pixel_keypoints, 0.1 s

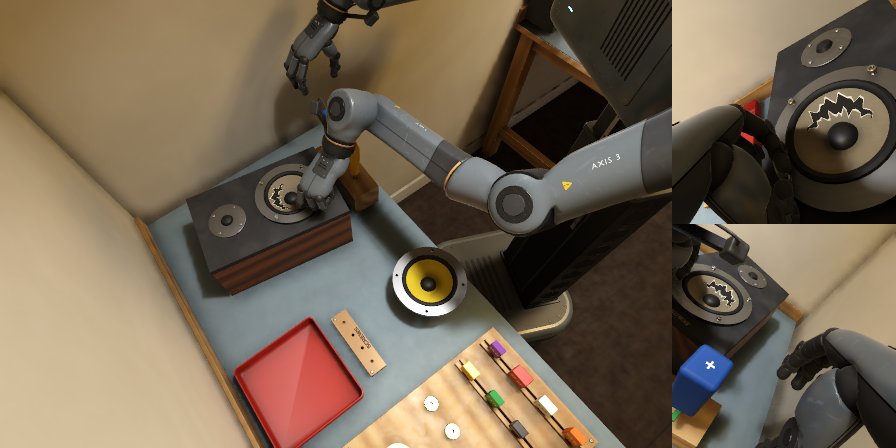R -41 -330 953, 8 47 88, -86 48 -18, 65, tips 17 6 124, 27 87 125, 6 87 125, -16 88 121. L -34 -52 909, 9 48 87, 63 -71 32, 0, tips 18 -36 107, 25 -58 110, 6 -44 69, -13 -41 62. Base. Camera 928, -9 -48 -87

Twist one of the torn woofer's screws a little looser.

R474215500496273499466294500t500500500i500501500m500500500r500500500 L475414500487457501479470499t500506500i501493499m500500502r500500502 B500500500
